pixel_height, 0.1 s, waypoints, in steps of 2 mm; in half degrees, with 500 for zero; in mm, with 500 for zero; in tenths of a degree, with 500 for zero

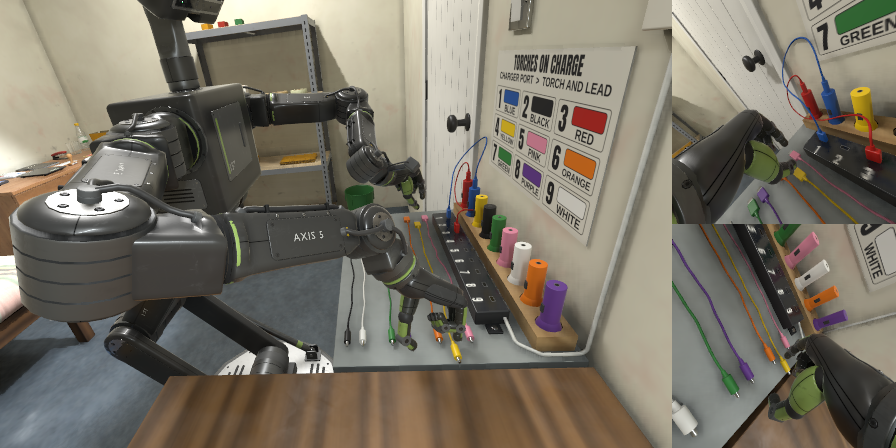R 106 412 390, -1 97 -26, 95 10 31, 41, tips 16 11 118, 15 92 125, 7 44 74, -10 40 66, -21 39 60. L 178 358 819, 36 92 14, -55 34 -77, 12, tips 15 -28 125, 15 -66 125, 6 -44 74, -10 -40 66, -21 -39 60. Base. Camera 1241, -5 44 90, 99 11 0

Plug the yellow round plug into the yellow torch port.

R435336417500505498489t500513489i500500500m500500500r500500499l500500500 L418202438516514513501t500500499i500500500m500500499r500500499l500500500 B500501500
